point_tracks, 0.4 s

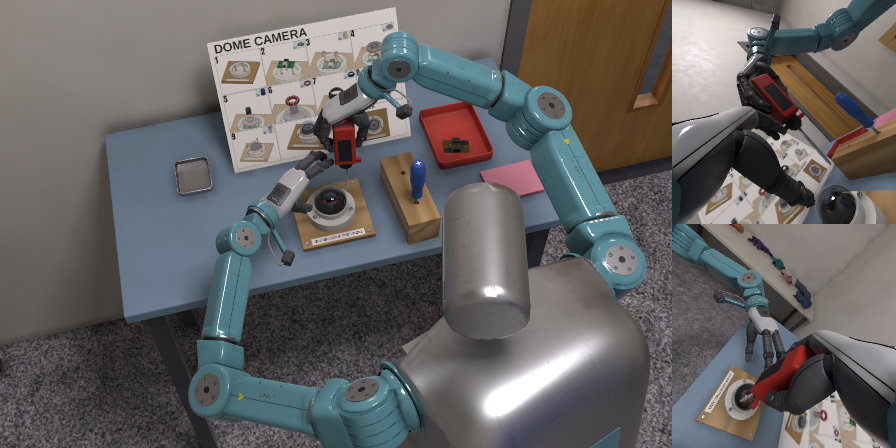R 16 -157 1623, 4 59 81, -100 8 0, 36, tips 15 22 124, 23 73 125, 6 73 125. L -39 -79 1684, 47 -13 87, -35 88 32, 90, tips 15 6 124, 24 -99 126, 7 -99 125. Base. Camera 1487, -4 -59 -81
0: (341.0, 97.2, 1.525)
1: (357.9, 140.2, 1.623)
2: (328.9, 142.5, 1.622)
3: (0.015, 0.022, 0.124)
4: (0.023, 0.073, 0.125)
5: (0.006, 0.073, 0.125)
10: (283.8, 189.3, 1.579)
11: (306.0, 207.8, 1.701)
12: (324.9, 158.5, 1.666)
13: (0.015, 0.006, 0.124)
14: (0.024, -0.099, 0.126)
15: (0.007, -0.099, 0.125)
base: (0.000, 0.000, 0.000)

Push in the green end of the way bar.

0: (340.8, 93.7, 1.520)
1: (354.0, 137.5, 1.616)
2: (332.4, 138.8, 1.617)
3: (0.017, 0.049, 0.116)
4: (0.022, 0.059, 0.122)
5: (0.006, 0.059, 0.121)
10: (268.1, 189.4, 1.573)
11: (289.5, 211.0, 1.695)
12: (309.8, 161.4, 1.665)
14: (0.024, -0.100, 0.126)
15: (0.007, -0.100, 0.125)
